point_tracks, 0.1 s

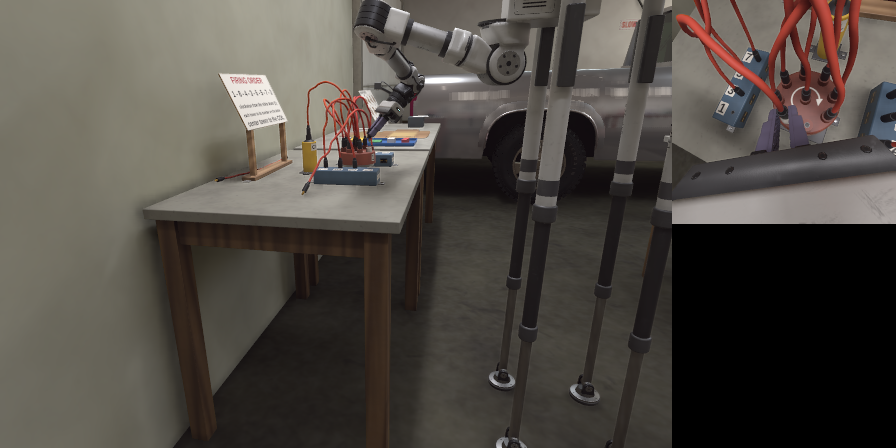R 123 -314 1468, -63 78 5, -29 -29 91, 13. Base. Camera 1102, -3 -95 -31
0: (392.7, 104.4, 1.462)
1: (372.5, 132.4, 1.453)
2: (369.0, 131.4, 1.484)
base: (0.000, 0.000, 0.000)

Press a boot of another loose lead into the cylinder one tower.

0: (392.7, 104.4, 1.462)
1: (371.8, 132.2, 1.459)
2: (369.7, 131.7, 1.477)
